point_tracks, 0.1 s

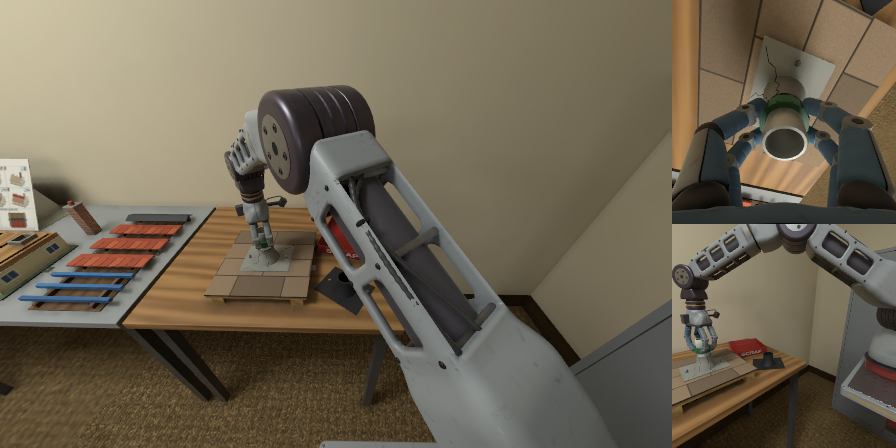R -234 47 723, 0 80 60, 34 56 -75, 37, tips 20 -26 146, 18 27 146, -18 27 146, -18 -27 146. Base. Camera 1406, 0 -80 -60
0: (254.7, 206.2, 0.651)
1: (261.8, 232.3, 0.745)
2: (263.5, 243.2, 0.701)
3: (0.020, -0.026, 0.146)
4: (0.018, 0.027, 0.146)
5: (-0.018, 0.027, 0.146)
6: (-0.018, -0.027, 0.146)
base: (0.000, 0.000, 0.000)

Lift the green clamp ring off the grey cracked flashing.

0: (253.4, 201.7, 0.641)
1: (261.0, 230.1, 0.729)
2: (262.3, 238.1, 0.697)
3: (0.019, 0.007, 0.131)
4: (0.018, -0.019, 0.121)
5: (-0.018, -0.018, 0.122)
6: (-0.018, 0.019, 0.121)
